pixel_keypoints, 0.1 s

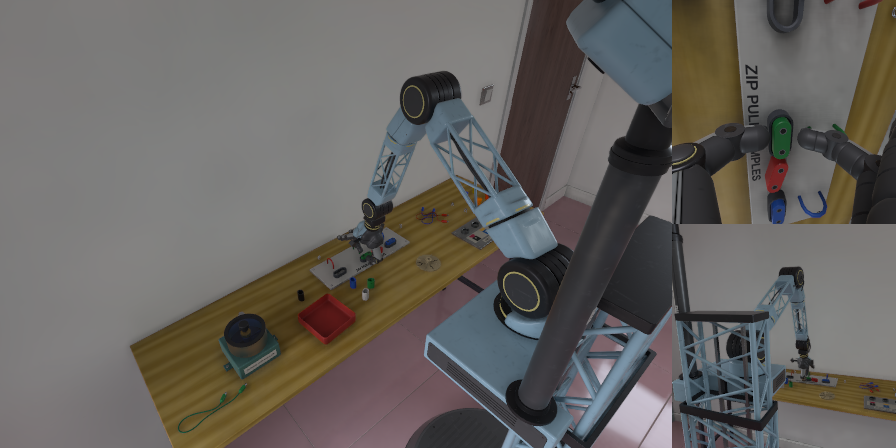R 112 124 1556, -11 67 74, -61 -63 48, 27, tips 0 -26 158, 30 120 161, 0 24 161, -30 120 161. Base. Camera 1051, -5 -81 -59

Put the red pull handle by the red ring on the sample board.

R532516500532553498522538502t500500500i500505496m500500500r500504497 B500500500
